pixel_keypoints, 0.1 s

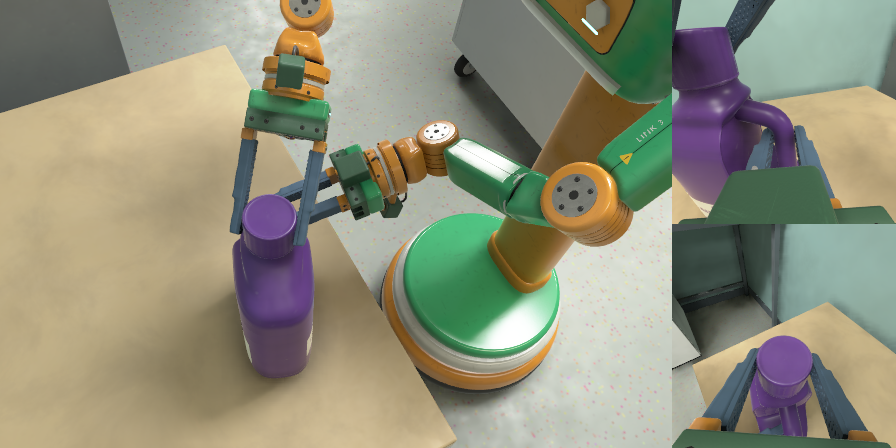R -70 4 654, -18 98 7, -98 -18 6, 56. L -84 -8 768, -93 37 -1, -33 -82 47, 24. Camera 834, 6 -52 -85

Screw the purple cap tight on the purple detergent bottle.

R467340498461519498403488505 L521435499430479493434498508
